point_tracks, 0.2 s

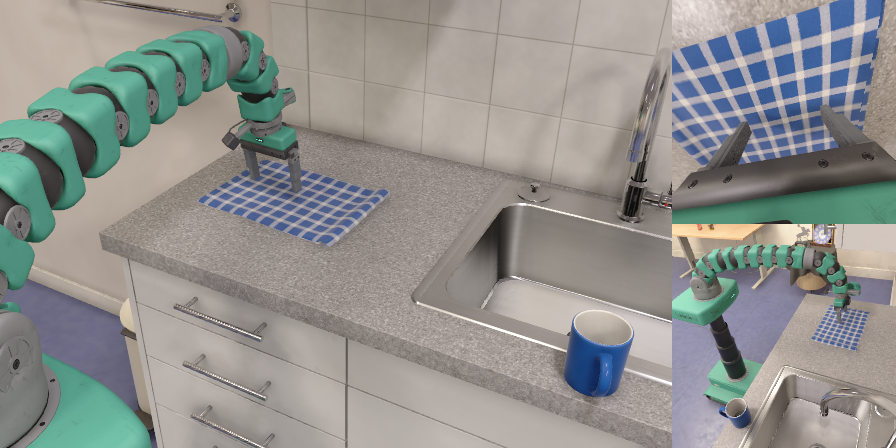R -124 -93 1461, 10 78 61, -83 -27 48, 97. Camera 713, -1 -86 -51
0: (265.1, 127.1, 1.387)
1: (297.4, 184.9, 1.433)
2: (251.9, 171.0, 1.489)

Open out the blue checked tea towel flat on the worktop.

0: (247.8, 121.3, 1.379)
1: (274.6, 179.5, 1.427)
2: (238.3, 168.6, 1.471)
